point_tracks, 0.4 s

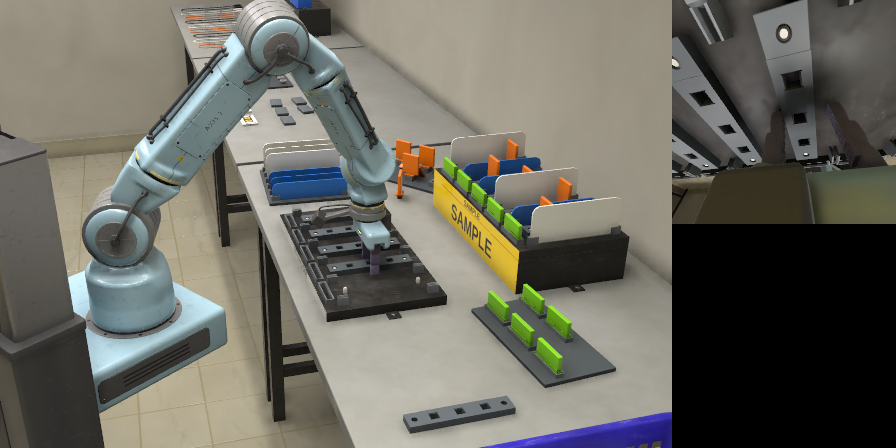R 60 64 1579, 1 90 43, 25 41 -88, 44. Base. Camera 765, -1 -91 -42
0: (366.6, 199.4, 1.528)
1: (361.5, 249.1, 1.607)
2: (371.0, 263.9, 1.551)
base: (0.000, 0.000, 0.000)

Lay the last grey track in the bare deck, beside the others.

0: (371.1, 186.9, 1.481)
1: (365.7, 238.6, 1.560)
2: (375.7, 253.6, 1.504)
